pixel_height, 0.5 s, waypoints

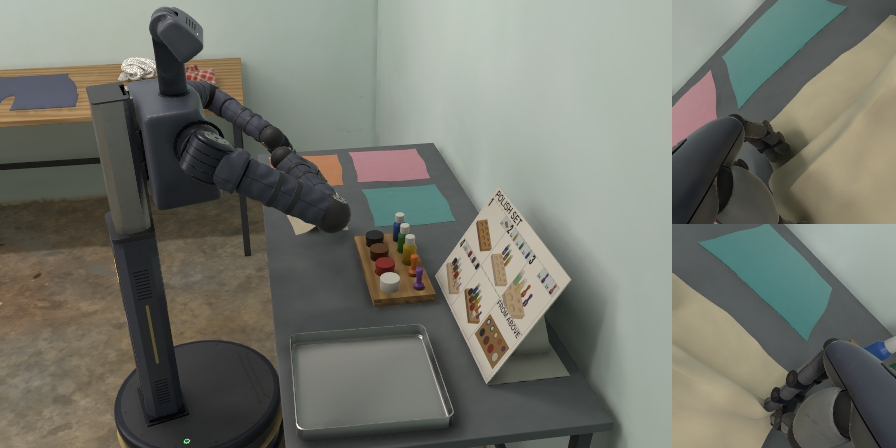R -58 1016 1806, 0 100 -1, 97 0 24, 0, tips 13 39 123, 24 46 124, 5 53 123, -10 43 56, -22 42 51. L -104 1052 1999, 1 100 0, -100 1 -3, 69, tips 15 -4 124, 24 -89 126, 6 -87 125, -10 -40 66, -21 -39 59. Base. Camera 1070, -1 50 86, 100 1 0

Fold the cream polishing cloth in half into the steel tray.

R319212054t508539478i491481489m500484490r499500500l500500500 L308193018500500500485t500492500i500508500m500509500r500500500l500500500 B500500500
